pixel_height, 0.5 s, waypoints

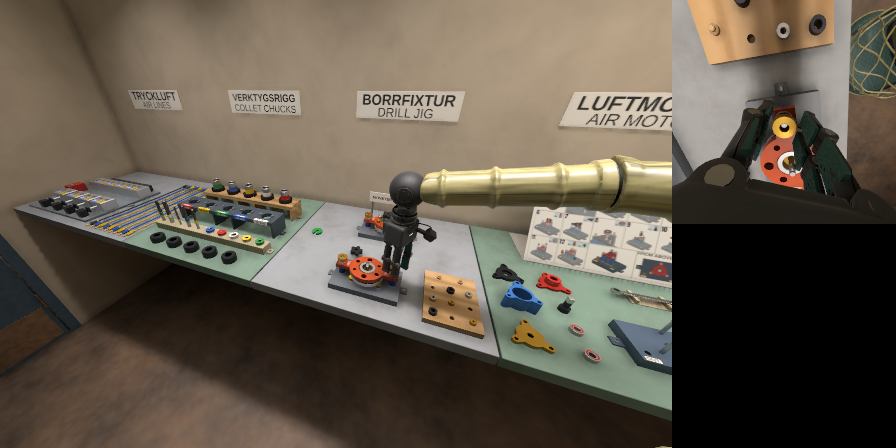R 171 440 508, 1 100 -1, -72 0 -69, 37. Base. Head -2 31. Camera 535, 0 51 86, 100 0 0

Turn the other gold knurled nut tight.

R395264095500478500485 E501500
